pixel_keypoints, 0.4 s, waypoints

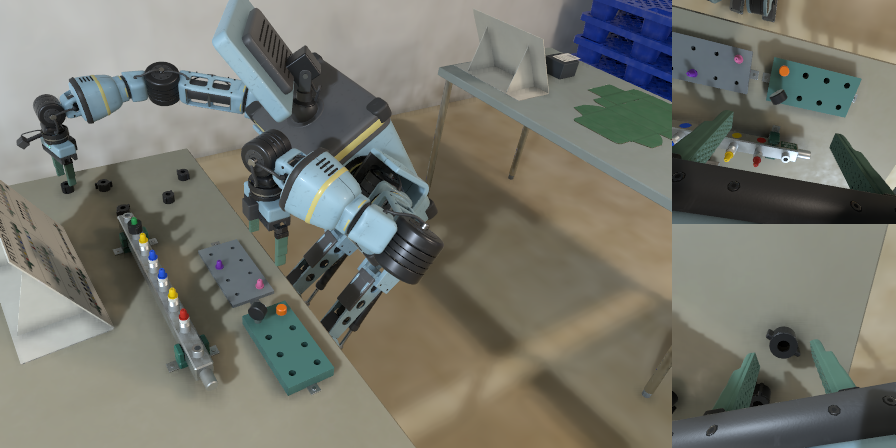R -781 -138 1647, -7 79 60, -73 -45 51, 58. L -141 37 1156, -7 80 60, 52 54 -66, 110. Base. Camera 994, 8 -79 -60

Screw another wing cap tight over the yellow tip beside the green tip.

R223388509239450509226433509 L430453500 B500500500
